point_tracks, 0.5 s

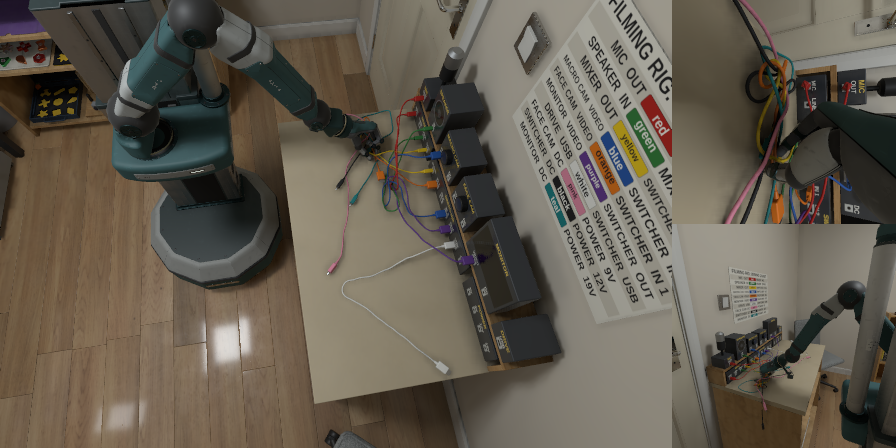R 110 -209 1149, 40 70 59, 76 -61 22, 5, tips 15 32 124, 15 60 126, 6 44 74. Base. Camera 996, 4 -38 -92
0: (357.4, 117.5, 1.078)
1: (369.0, 154.9, 1.146)
2: (375.2, 150.1, 1.151)
3: (0.015, 0.032, 0.124)
4: (0.015, 0.060, 0.126)
5: (0.006, 0.044, 0.074)
base: (0.000, 0.000, 0.000)

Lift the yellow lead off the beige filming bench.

0: (357.1, 118.1, 1.080)
1: (368.7, 155.3, 1.148)
2: (374.9, 150.5, 1.154)
4: (0.015, 0.061, 0.126)
